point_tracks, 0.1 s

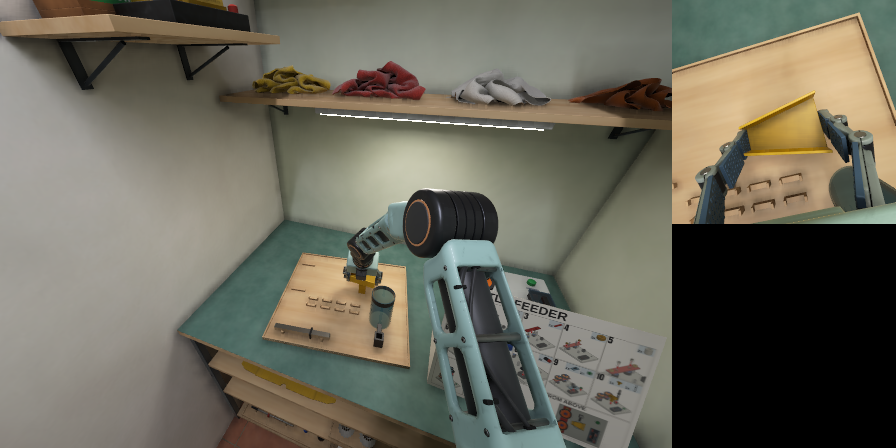R 98 202 908, 8 53 84, 98 11 -17, 91. Base. Camera 755, 0 -83 -56
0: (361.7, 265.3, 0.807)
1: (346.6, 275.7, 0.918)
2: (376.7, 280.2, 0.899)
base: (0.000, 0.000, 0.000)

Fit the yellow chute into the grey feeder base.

0: (361.8, 264.3, 0.805)
1: (348.0, 275.0, 0.914)
2: (375.5, 279.2, 0.897)
